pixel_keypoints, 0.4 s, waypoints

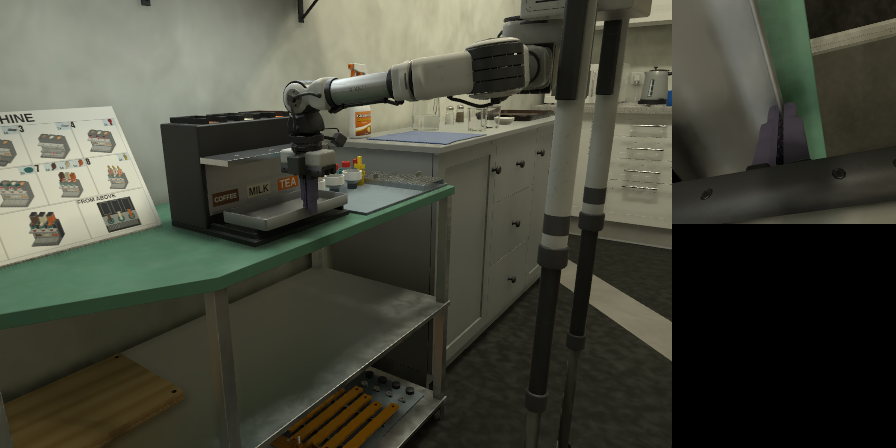R -54 -34 1043, 4 96 28, 78 15 -61, 2. Base. Camera 1103, -3 -96 -27

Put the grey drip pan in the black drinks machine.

R471394496473478499479479502 B500500500
